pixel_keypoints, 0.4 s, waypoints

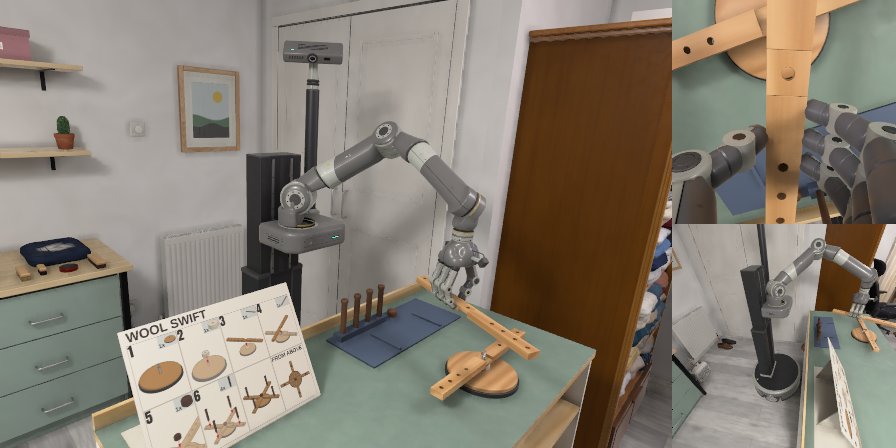R 349 213 1270, -5 97 26, -92 5 -38, 30, tips 0 -27 175, 30 26 178, 0 27 178, -30 27 178. Base. Camera 710, 4 -97 -25

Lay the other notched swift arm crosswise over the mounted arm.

R633577468632634470624639467t500522492i500487496m500488496r500488496
